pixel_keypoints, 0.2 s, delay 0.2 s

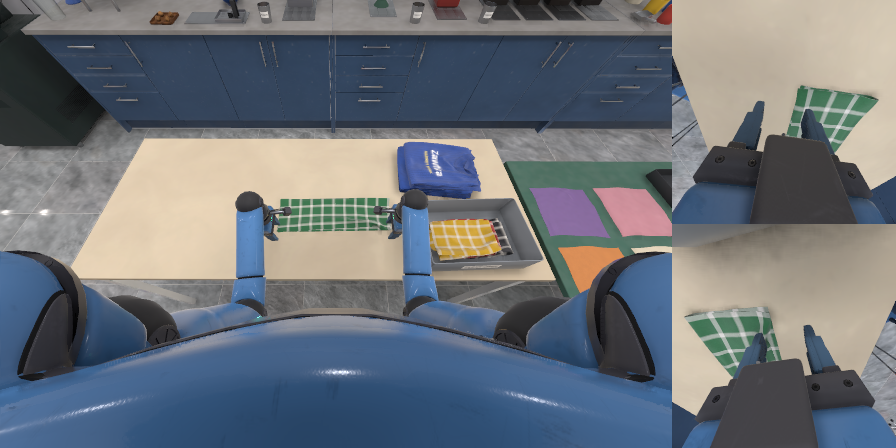R 217 20 879, -8 39 92, 3 92 -39, 55. L -238 26 873, 8 39 92, 0 -92 39, 55. Base. Head 0 62. Camera 863, 0 -47 -88

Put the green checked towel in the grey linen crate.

R554481502541483509551520493 L421489478433493481431521484 B500500500
